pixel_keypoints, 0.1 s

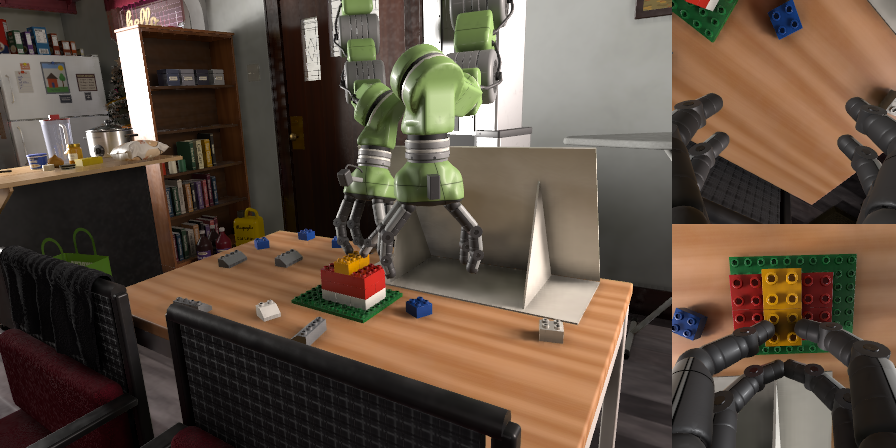R 49 45 871, -12 99 6, -79 -13 60, 15, tips 18 -15 145, 18 17 146, -18 5 142, -18 -6 142. L 134 56 692, 6 96 26, 100 -6 0, 100, tips 18 58 147, 18 -58 147, -18 -57 147, -18 58 146. Base. Camera 358, -6 -97 -25

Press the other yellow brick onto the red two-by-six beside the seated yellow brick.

R534448506531546515522543504t500516493i500473487m500486492r500514493 L590435499633553499548560499t500500500i500499500m500500500r500500500 B500500500
